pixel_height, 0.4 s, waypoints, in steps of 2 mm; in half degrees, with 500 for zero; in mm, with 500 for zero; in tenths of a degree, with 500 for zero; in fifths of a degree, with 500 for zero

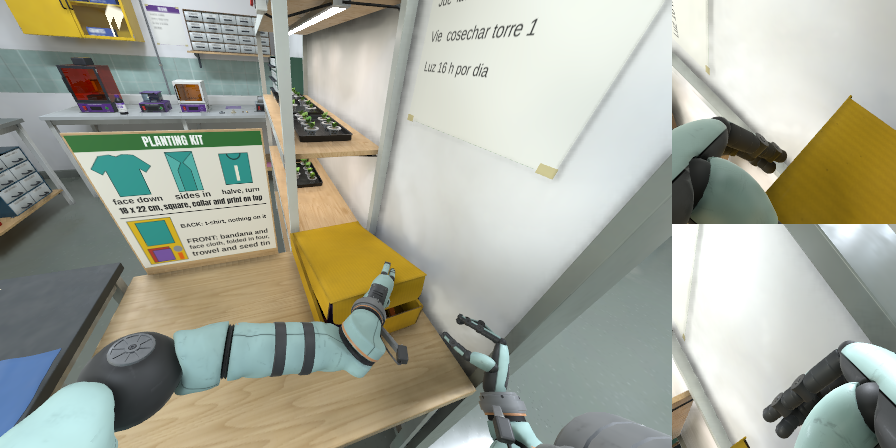R 270 418 258, -57 -5 82, 78 -36 52, 31, tips 6 3 104, 16 49 107, 2 45 104. L 140 443 361, 27 74 62, -29 67 -68, 76, tips 13 4 104, 17 -85 106, 4 -85 105. Base. Head -27 30. Camera 1402, 3 58 81, 100 -5 0

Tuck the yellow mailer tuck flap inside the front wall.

R459323492500500500501t500500500i500502500m500501500 L383289475501500499498t497498501i500500500m500500500 B500500500
